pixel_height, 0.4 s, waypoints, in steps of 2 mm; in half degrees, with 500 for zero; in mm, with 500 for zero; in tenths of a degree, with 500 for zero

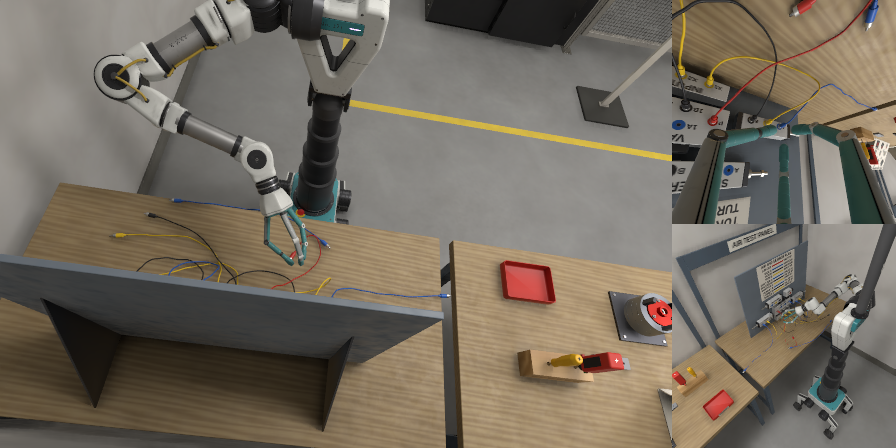R 26 964 362, 40 62 -67, 90 -39 18, 26, tips 0 -19 199, 17 10 199, -17 10 199. Base. Camera 1964, 12 89 44, 99 -13 0

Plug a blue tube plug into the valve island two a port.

R347256490504438504499t500500500i500500500m500500500 B500500500
